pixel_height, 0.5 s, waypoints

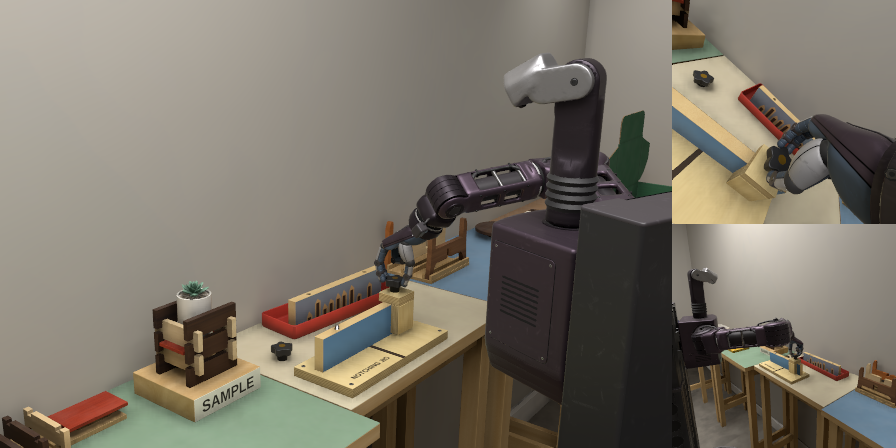R 120 517 1421, 0 100 0, -78 0 63, 32, tips 13 21 105, 20 66 105, 5 65 105, -8 34 55, -18 33 50. Base. Camera 641, 0 28 96, 100 -1 0

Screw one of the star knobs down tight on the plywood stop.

R395278124500515500479t503530488i498482496m500483494r500500497l501500497 B500500500
